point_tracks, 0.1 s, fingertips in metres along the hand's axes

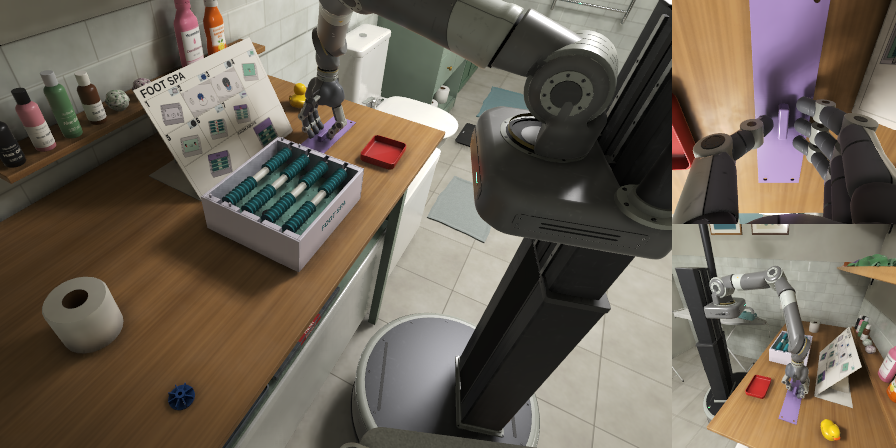R -41 -295 1309, -9 70 70, -87 -39 28, 28, tips 0 -27 176, 30 24 178, 0 24 178, -30 25 178. Base. Camera 731, 6 -72 -69
0: (324.7, 94.1, 1.224)
1: (328.6, 131.8, 1.302)
2: (315.5, 126.8, 1.315)
3 thumb: (0.000, -0.027, 0.176)
4 index: (0.030, 0.024, 0.178)
5 middle: (0.000, 0.024, 0.178)
6 ring: (-0.030, 0.025, 0.178)
base: (0.000, 0.000, 0.000)

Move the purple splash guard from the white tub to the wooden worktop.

0: (325.2, 83.1, 1.201)
1: (329.2, 122.2, 1.278)
2: (315.6, 117.1, 1.292)
4 index: (0.030, 0.025, 0.178)
